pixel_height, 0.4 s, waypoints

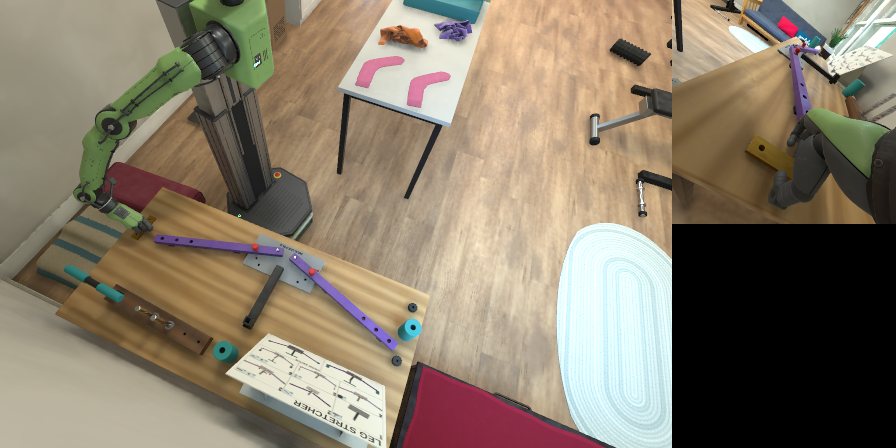R -694 1130 583, -1 100 0, 91 1 -42, 26, tips 17 19 106, 16 75 108, 6 44 74, -10 40 66. Base. Camera 1139, 5 88 48, 100 -5 0

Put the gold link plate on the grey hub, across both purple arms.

R144228000500500500501t500500500i500500500m500500500r500500500 B500500500
